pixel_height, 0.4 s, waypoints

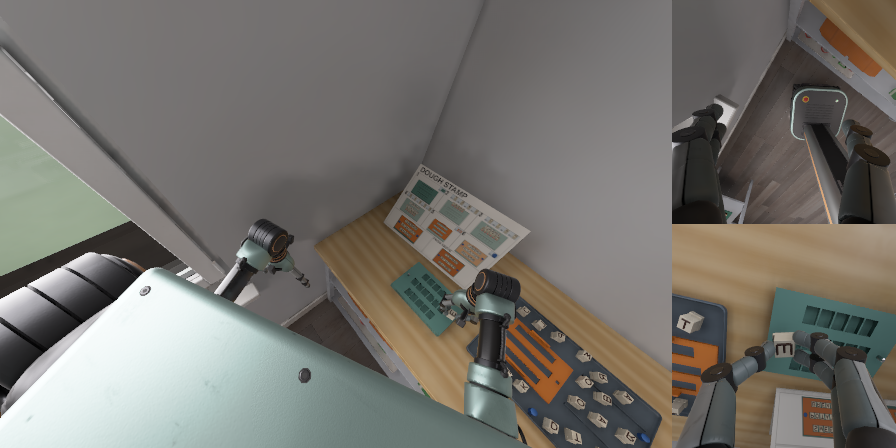R 376 749 186, 0 100 0, -78 0 62, 18, tips 0 -17 145, 12 17 147, -12 17 146. L -162 690 288, 0 100 0, 92 0 -39, 126, tips 0 75 145, 12 -74 147, -12 -74 147. Base. Camera 844, 0 81 58, 100 0 0

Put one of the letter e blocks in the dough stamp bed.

R447294094501415500485t500506498i500494498m500494498 L285274154 B500500500
